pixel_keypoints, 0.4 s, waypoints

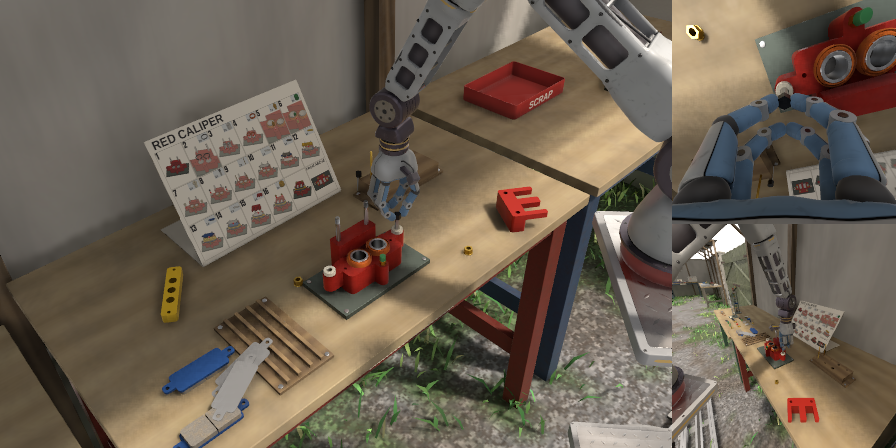R 125 -35 1377, 5 79 61, -89 30 -33, 10, tips 18 -12 147, 18 14 147, -18 9 144, -18 -5 144. Base. Camera 1752, -5 -79 -61

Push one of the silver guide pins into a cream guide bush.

R557421512560488511552492513t500505498i500492497m500498499r500503499 B500500500
